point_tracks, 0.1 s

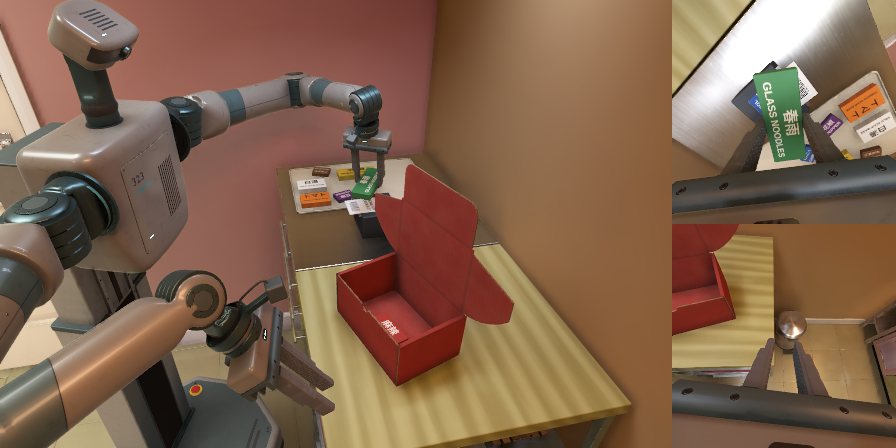R -19 256 680, 63 63 46, 4 56 -83, 30. L 99 -134 1356, 8 71 70, -93 -19 30, 59. Base. Camera 1745, -2 -83 -56
0: (267.1, 353.3, 0.625)
1: (322.3, 378.9, 0.701)
2: (322.9, 408.2, 0.659)
10: (366.4, 145.1, 1.273)
11: (355.4, 176.3, 1.368)
12: (380.5, 180.5, 1.344)
base: (0.000, 0.000, 0.000)

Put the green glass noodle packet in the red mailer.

0: (266.9, 353.3, 0.625)
1: (322.3, 378.9, 0.701)
2: (322.8, 408.2, 0.659)
10: (355.5, 154.4, 1.217)
11: (344.0, 187.3, 1.308)
12: (370.0, 190.1, 1.292)
